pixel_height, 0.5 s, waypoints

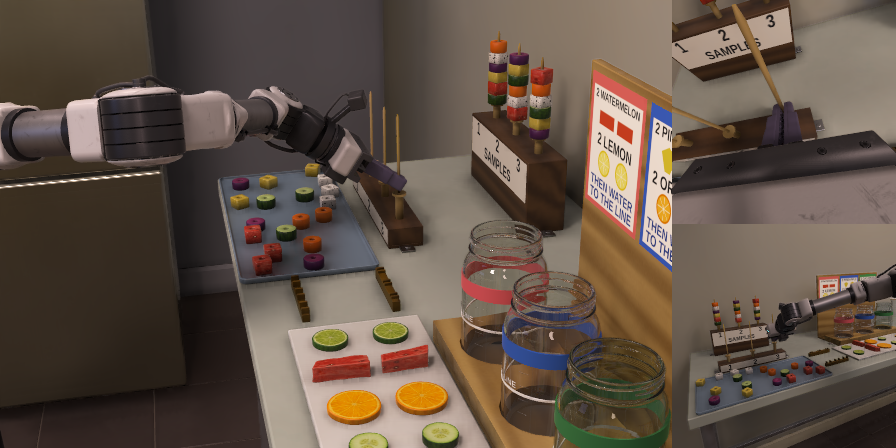R 76 545 1462, 81 57 15, 18 0 -98, 3. Base. Camera 643, -1 39 92, 100 4 0

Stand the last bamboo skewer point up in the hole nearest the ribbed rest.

R396187085500500500497 B500500500
